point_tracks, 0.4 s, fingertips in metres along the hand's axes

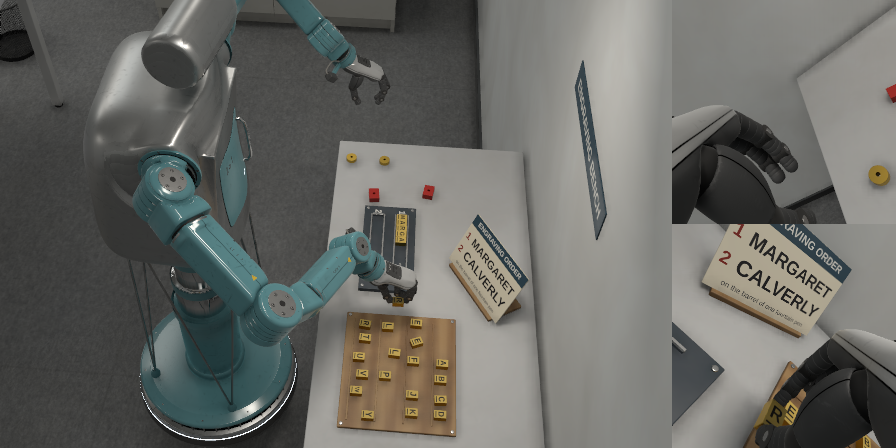R 141 169 1918, 4 64 77, 100 2 -6, 11, tips 15 29 124, 16 64 125, 7 45 63. L 82 -320 2172, 0 64 77, -99 13 -10, 35, tips 15 -22 124, 24 -72 125, 6 -72 125. Base. Camera 2446, 0 -64 -77
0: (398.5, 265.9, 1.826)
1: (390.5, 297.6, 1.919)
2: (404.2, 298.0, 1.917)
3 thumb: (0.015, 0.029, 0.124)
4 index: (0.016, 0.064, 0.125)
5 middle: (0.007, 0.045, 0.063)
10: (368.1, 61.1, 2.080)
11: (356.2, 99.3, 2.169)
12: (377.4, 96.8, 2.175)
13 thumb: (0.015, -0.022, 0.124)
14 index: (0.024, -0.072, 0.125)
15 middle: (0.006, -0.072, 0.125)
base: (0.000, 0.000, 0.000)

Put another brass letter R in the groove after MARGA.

0: (400.6, 228.8, 1.889)
1: (395.1, 261.4, 1.981)
2: (403.6, 261.7, 1.980)
3 thumb: (0.016, 0.040, 0.121)
4 index: (0.017, 0.054, 0.122)
10: (368.0, 61.1, 2.080)
11: (356.1, 99.3, 2.169)
12: (377.5, 96.8, 2.175)
14 index: (0.023, -0.072, 0.125)
15 middle: (0.006, -0.073, 0.125)
